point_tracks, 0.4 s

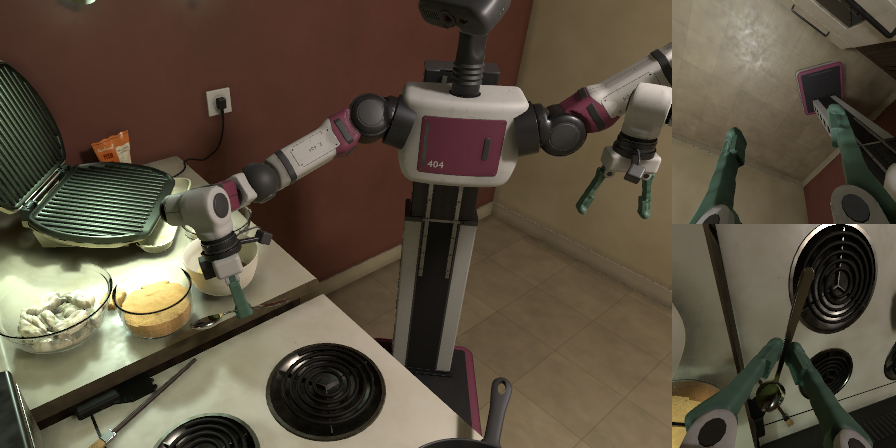R -176 159 954, 23 90 37, 32 29 -90, 6. L 539 -30 987, -1 84 54, -99 -8 11, 100. Camera 775, 1 -84 -54
0: (221.9, 251.2, 0.909)
1: (240.7, 304.2, 0.966)
2: (242.7, 310.3, 0.943)
10: (631.8, 151.0, 0.922)
11: (579.6, 205.1, 0.994)
12: (644.4, 209.9, 0.980)

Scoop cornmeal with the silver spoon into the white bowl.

0: (221.9, 251.1, 0.909)
1: (240.9, 304.7, 0.963)
2: (242.5, 309.4, 0.945)
10: (627.1, 165.4, 0.937)
11: (576.1, 217.7, 1.009)
12: (639.8, 222.5, 0.996)
